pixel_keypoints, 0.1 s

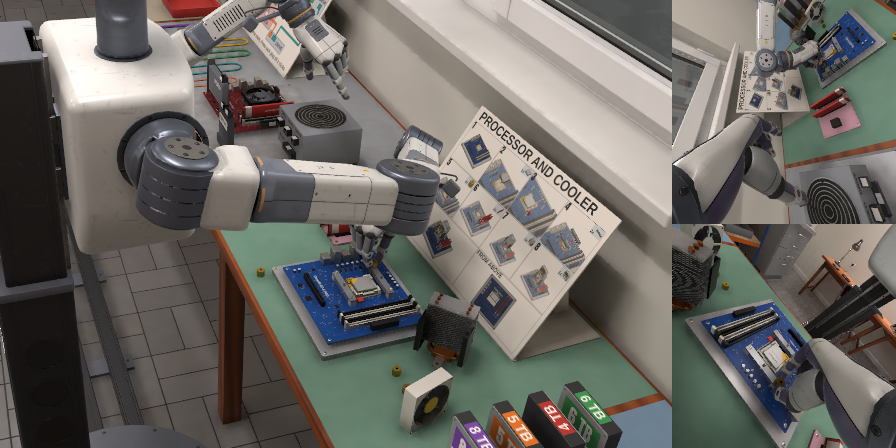R 69 68 1621, -8 83 55, -71 34 -61, 3, tips 14 34 124, 17 58 126, 7 45 63, -10 43 56, -22 42 51. L -18 -287 1785, 17 66 73, -68 -46 57, 65, tips 15 7 124, 15 -101 125, 6 -44 74, -10 -40 66, -21 -39 60. Camera 1008, 8 -82 -56

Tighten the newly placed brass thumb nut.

R544472500540551499533554502t504510497i501490497m500500500r499499500l500500500 L480219500478280499503301501t500500500m500500499r500500500l500500500
